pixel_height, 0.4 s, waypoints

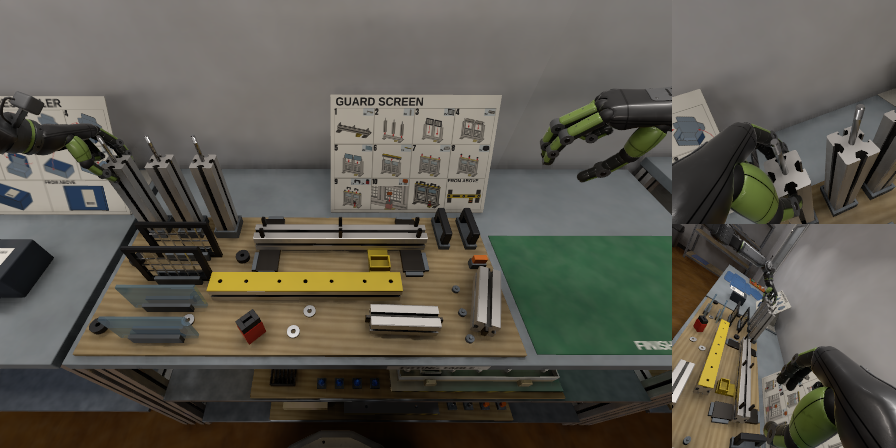R 340 281 363, -32 94 12, -88 -34 32, 46, tips 15 16 124, 23 77 125, 6 77 125, -10 40 66, -21 39 59. L -455 412 516, 42 91 0, 0 0 -100, 38, tips 15 -20 124, 24 -73 125, 6 -73 125, -10 -41 56, -22 -42 51. Base. Head 0 49. Camera 626, 0 75 66, 100 0 0

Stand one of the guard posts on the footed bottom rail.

R568163345502500499501t500500500i500499500m500500500r500500500l500500500 L107153253500501500485t504481496i499510498m500510497r499498499l500500500 B501500500
